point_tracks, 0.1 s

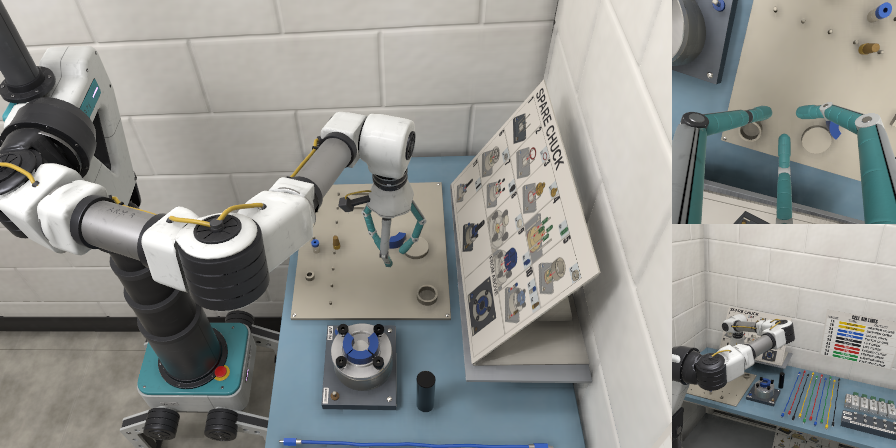R 108 56 1223, 8 65 76, 24 -75 62, 33, tips 0 -23 200, 20 12 199, -19 12 199. Base. Camera 1073, -9 -64 -76
0: (389.5, 210.7, 1.132)
1: (387.6, 262.0, 1.207)
2: (392.7, 241.1, 1.239)
3: (0.000, -0.023, 0.200)
4: (0.020, 0.012, 0.199)
5: (-0.019, 0.012, 0.199)
base: (0.000, 0.000, 0.000)

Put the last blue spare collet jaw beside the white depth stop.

0: (393.1, 188.2, 1.179)
1: (389.0, 238.4, 1.255)
2: (399.5, 220.1, 1.284)
4: (0.020, 0.011, 0.199)
